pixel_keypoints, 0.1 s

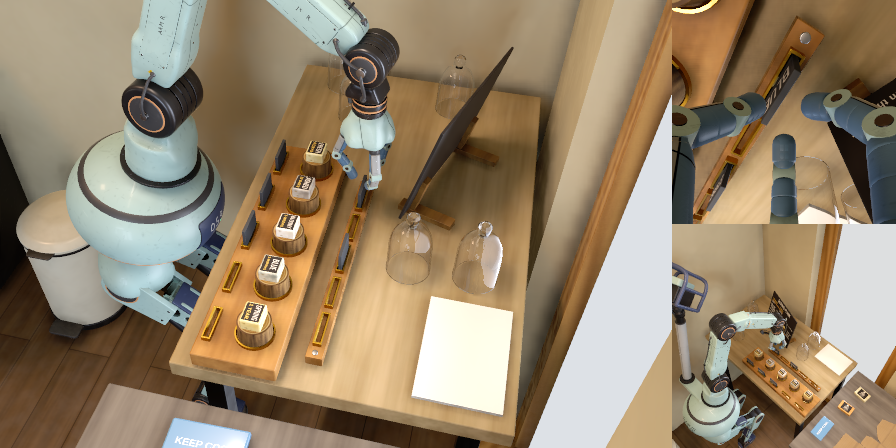R 54 -91 1367, -1 69 72, 97 18 -16, 29, tips 0 -23 146, 19 11 146, -19 11 146. Base. Camera 1013, 0 -69 -72

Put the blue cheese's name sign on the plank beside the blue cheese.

R531353504517427503539432504t500500500i500500500m500500500 B500500500
